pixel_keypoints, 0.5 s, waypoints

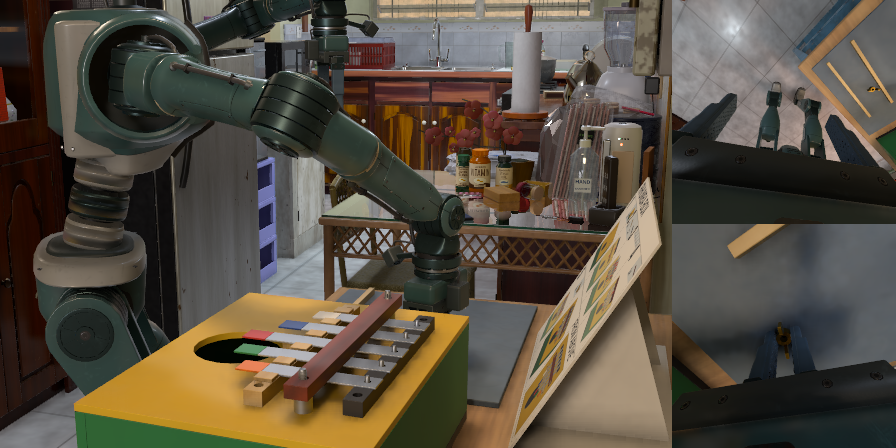R 144 189 1297, 1 97 22, 55 -19 81, 18. L -10 -231 1685, 1 98 22, 22 21 -95, 110. Base. Camera 498, -1 -97 -22

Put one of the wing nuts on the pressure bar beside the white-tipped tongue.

R598543488591668491600659486 B500500500
